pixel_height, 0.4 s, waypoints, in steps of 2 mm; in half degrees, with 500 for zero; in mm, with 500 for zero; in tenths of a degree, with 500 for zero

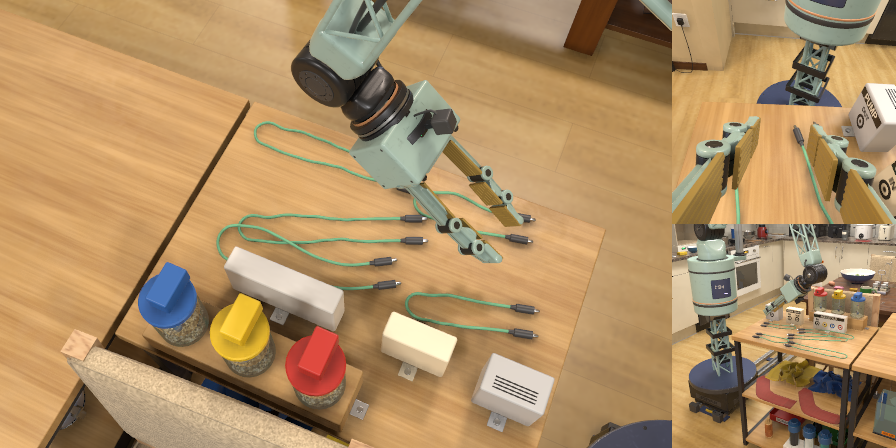R 202 915 429, 66 63 -41, -52 0 -85, 56. Base. Camera 1795, -3 90 44, 100 3 0

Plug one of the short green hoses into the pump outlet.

R496284417501462502500 B500500500
